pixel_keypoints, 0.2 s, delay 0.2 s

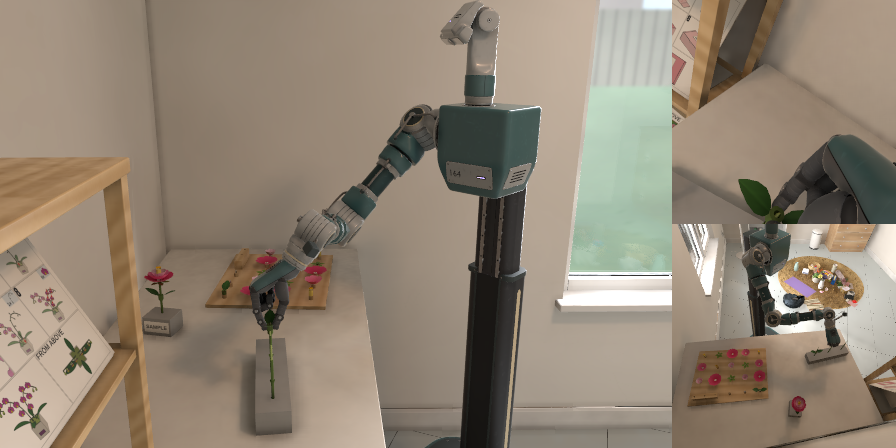R -142 212 1292, 2 100 10, -99 3 -12, 1, tips 15 35 124, 16 57 125, 6 45 63, -10 43 56, -22 42 51. Base. Camera 727, 0 -96 -28

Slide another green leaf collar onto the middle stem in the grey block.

R431571503436652502429653503t502512496i502490496m500499500r500499500l501499500 B500500500
